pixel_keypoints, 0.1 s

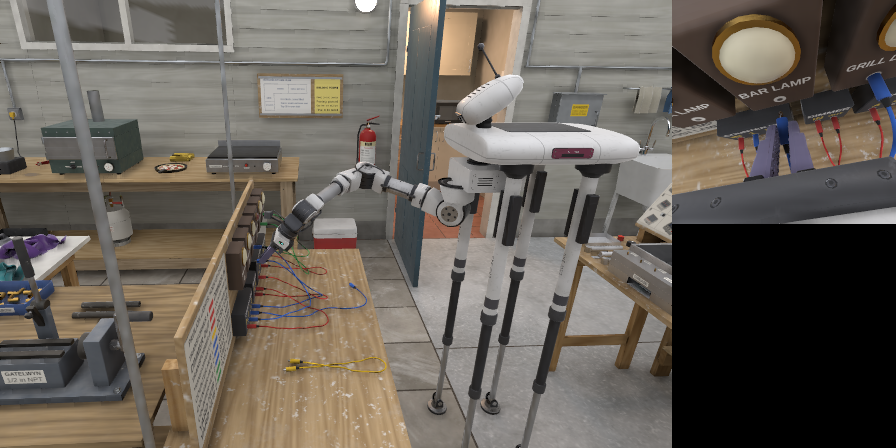R -251 120 1425, -65 72 23, -5 -35 93, 12. Base. Camera 889, 1 -93 -37

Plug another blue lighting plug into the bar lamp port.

R445513501423551505424548497
